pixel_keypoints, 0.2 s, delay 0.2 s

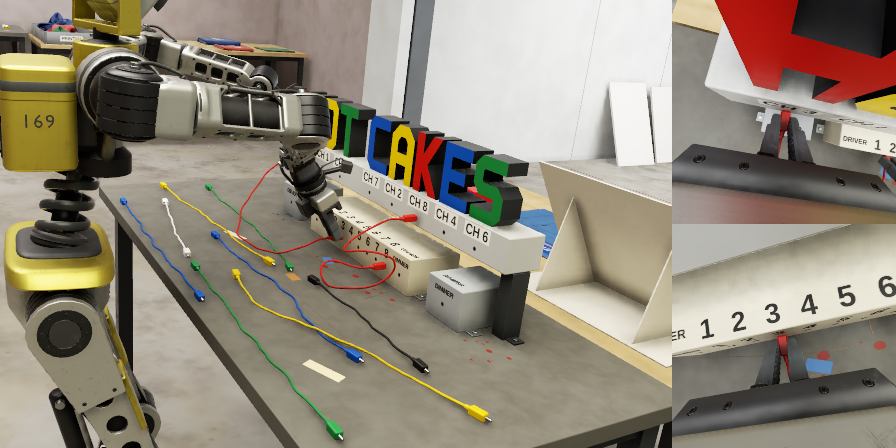R -4 20 1600, 37 78 51, 48 31 -82, 12. L -94 -173 1819, 37 78 50, 47 31 -83, 12. Base. Camera 557, 8 -95 -31

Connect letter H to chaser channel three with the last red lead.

R476447499492507503501517496 L441334499464399497457392502 B500500500
